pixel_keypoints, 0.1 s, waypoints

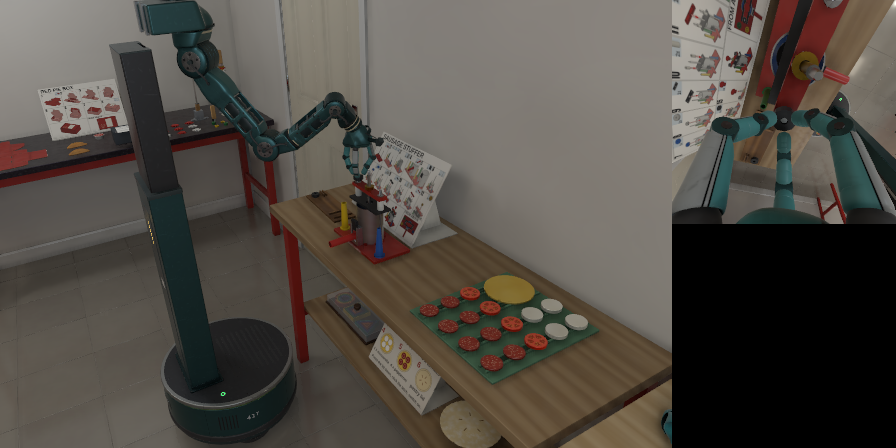R 74 -174 1769, 5 89 46, -95 19 -27, 22, tips 0 -19 152, 17 10 152, -17 10 153. Base. Camera 906, -5 -89 -46

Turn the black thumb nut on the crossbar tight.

R520368499525418500517421499t500499500i500500500m501500500 B500500500
